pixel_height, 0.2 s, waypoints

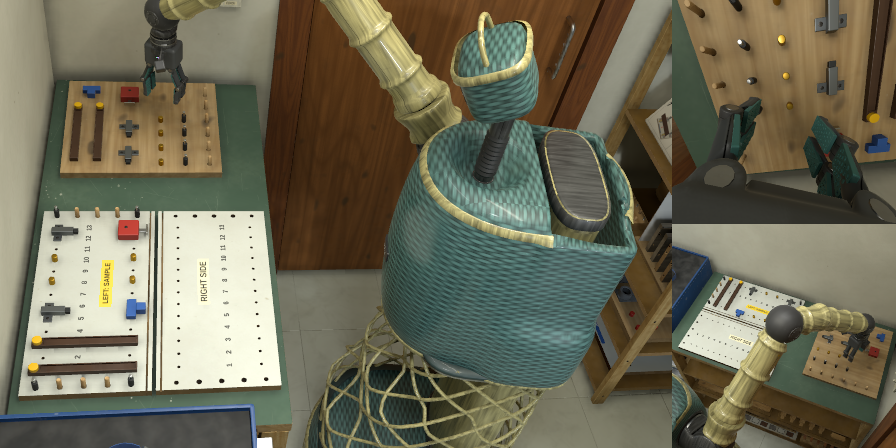R -254 1352 1699, 0 100 0, -96 1 27, 68. Base. Camera 1472, 10 72 69, 99 -14 0

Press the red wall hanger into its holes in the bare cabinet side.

R150083110500481501500 B500500500
